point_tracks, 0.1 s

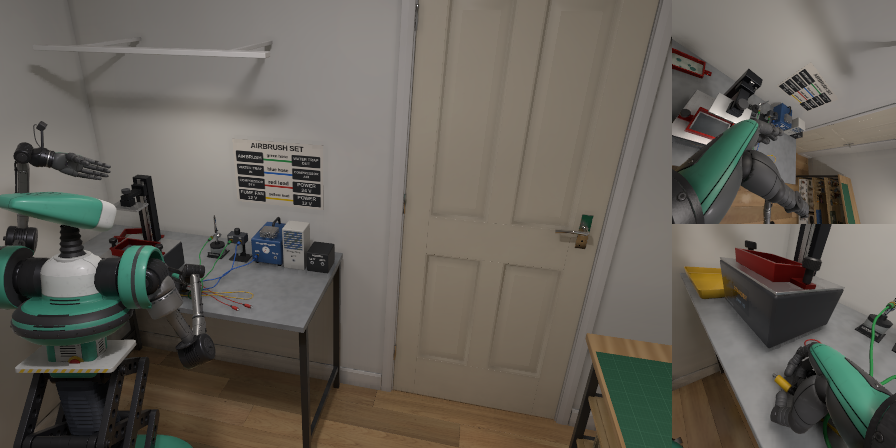R -656 283 1982, -44 84 31, -33 -48 82, 13, tips 17 27 107, 17 67 108, 6 43 74, -10 40 66, -22 39 59. L -825 -201 1726, 96 24 -15, -15 -2 -99, 96, tips 15 12 123, 21 -106 124, 4 -106 125, -13 -107 122, -28 -104 102. Base. Camera 1097, 0 -91 -42
0: (179.9, 269.9, 1.944)
1: (169.6, 296.9, 1.968)
2: (169.1, 292.0, 1.995)
3: (0.017, 0.027, 0.107)
4: (0.017, 0.067, 0.108)
5: (0.006, 0.043, 0.074)
6: (-0.010, 0.040, 0.066)
7: (-0.022, 0.039, 0.059)
10: (65.3, 157.1, 1.744)
11: (85.0, 162.5, 1.669)
12: (106.0, 166.9, 1.783)
13: (0.015, 0.012, 0.123)
14: (0.021, -0.106, 0.124)
15: (0.004, -0.106, 0.125)
16: (-0.013, -0.107, 0.122)
17: (-0.028, -0.104, 0.102)
base: (0.000, 0.000, 0.000)

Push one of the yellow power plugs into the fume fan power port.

0: (179.9, 270.9, 1.940)
1: (169.6, 297.3, 1.969)
2: (169.0, 292.0, 1.995)
5: (0.006, 0.044, 0.074)
7: (-0.021, 0.039, 0.059)
10: (65.4, 157.1, 1.744)
11: (85.0, 162.5, 1.668)
12: (106.0, 167.0, 1.783)
